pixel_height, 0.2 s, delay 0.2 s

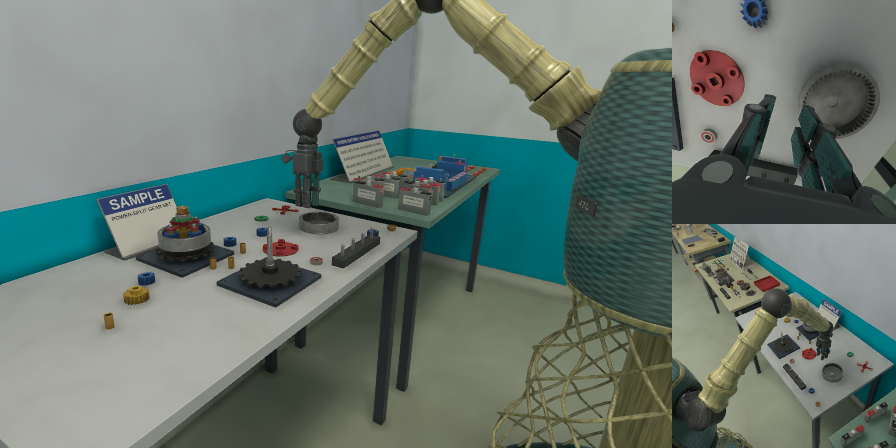R -77 365 1272, 1 100 -6, 56 4 83, 32. Base. Camera 483, 1 33 94, 100 -3 0

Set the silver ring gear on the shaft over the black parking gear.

R309208082507492502500 B500500500
